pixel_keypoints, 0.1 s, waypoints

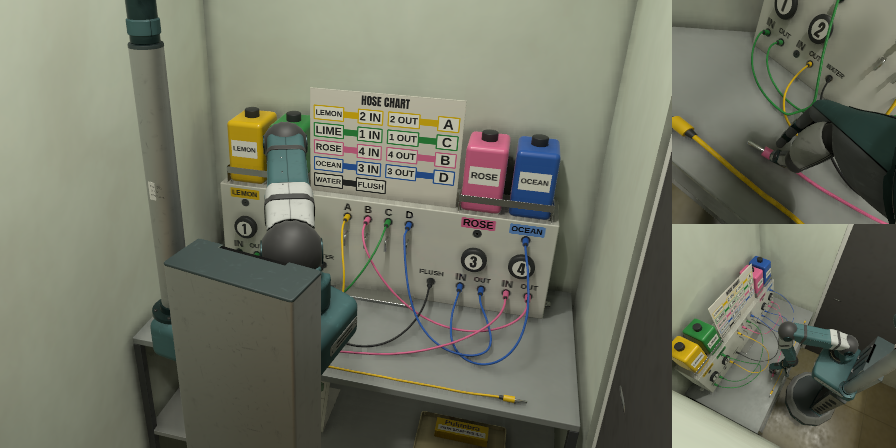R -147 292 1713, -21 86 47, 17 -44 88, 1, tips 15 35 124, 16 59 126, 6 44 74. Base. Camera 1072, 1 -89 -45

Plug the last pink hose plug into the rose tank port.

R452611501442671497446659504t500490500i499509500m500500501 B500500501
